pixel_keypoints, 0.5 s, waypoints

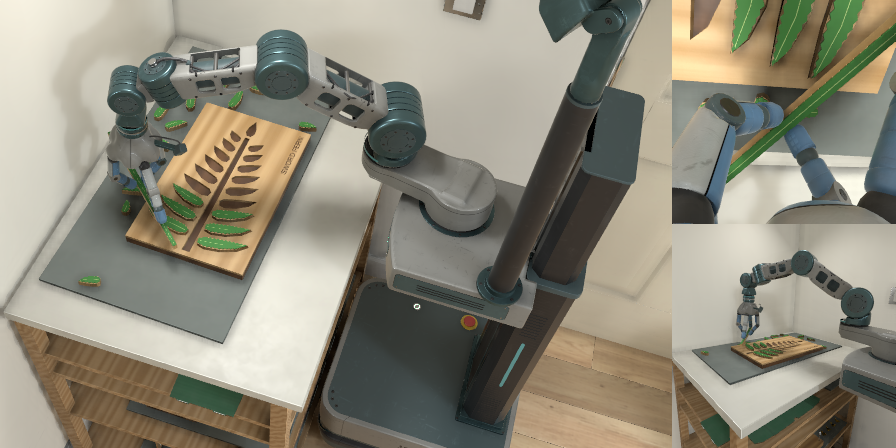R -411 -93 1759, -11 58 81, -86 35 -38, 9, tips 0 -14 157, 117 0 144, 0 14 158, -117 0 144. Base. Camera 1491, 8 -58 -81

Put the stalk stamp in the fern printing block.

R328377503335428503332439503t500502499i500500500m500496498r500500500
